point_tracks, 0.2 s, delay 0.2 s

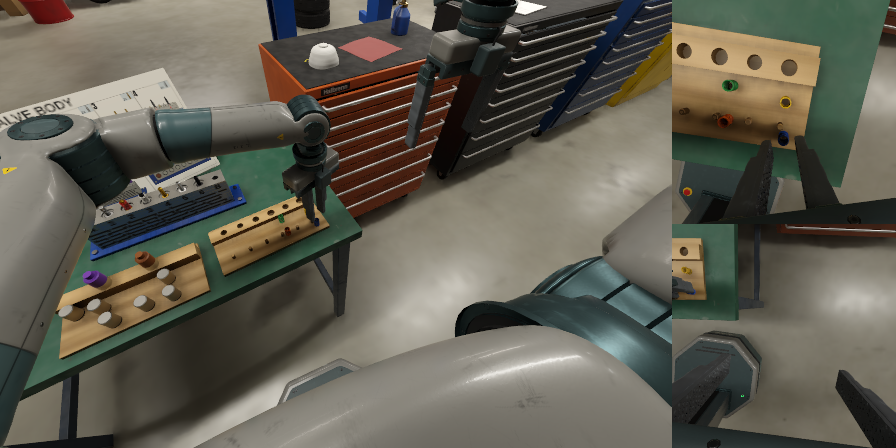R 210 -184 502, 0 60 80, 92 -31 23, 128. L -53 -32 663, 0 60 80, 67 -60 44, 27. Base. Camera 582, 0 -59 -80
0: (465.0, 64.7, 0.406)
1: (408.4, 139.6, 0.485)
2: (469.7, 122.9, 0.519)
10: (311.6, 177.0, 0.567)
11: (321.2, 205.7, 0.674)
12: (308.5, 216.0, 0.653)
base: (0.000, 0.000, 0.000)

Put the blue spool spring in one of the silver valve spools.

0: (465.1, 64.7, 0.406)
1: (408.4, 139.5, 0.485)
2: (469.7, 122.9, 0.519)
10: (312.1, 186.1, 0.590)
11: (321.3, 212.4, 0.697)
12: (309.1, 222.5, 0.676)
